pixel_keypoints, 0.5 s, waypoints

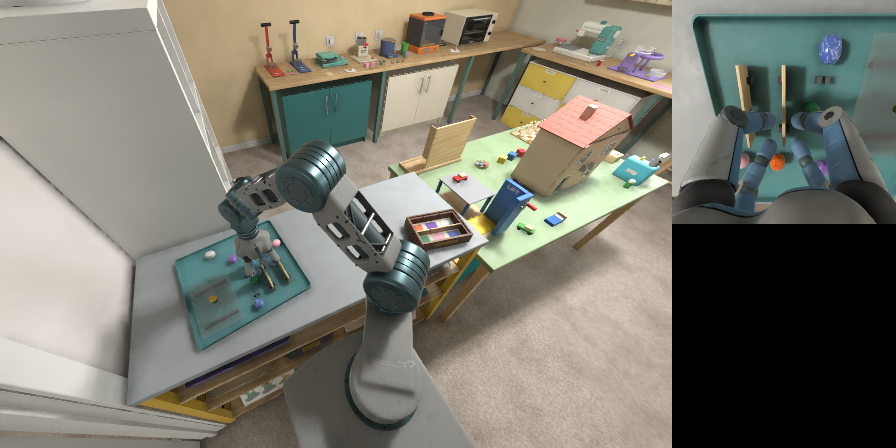R -246 130 829, 0 66 75, -98 -15 14, 36, tips 0 -27 157, 27 0 158, 0 28 157, -27 0 158. Base. Head -25 49. Camera 1564, 0 -66 -75

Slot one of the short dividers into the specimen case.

R418530520432564519421560516t500510500i489500500m500491500r510500500
